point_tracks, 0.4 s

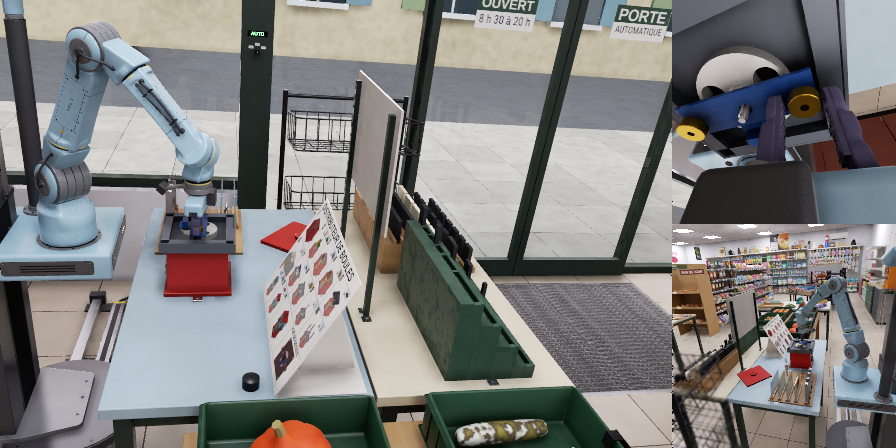R -342 1 1461, -9 90 42, 5 43 -90, 30. Base. Camera 1625, 9 -90 -42
0: (197.1, 178.4, 1.410)
1: (199.4, 219.0, 1.484)
2: (196.1, 227.7, 1.438)
base: (0.000, 0.000, 0.000)

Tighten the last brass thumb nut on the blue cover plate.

0: (192.2, 178.9, 1.404)
1: (186.0, 220.7, 1.467)
2: (199.7, 227.2, 1.442)
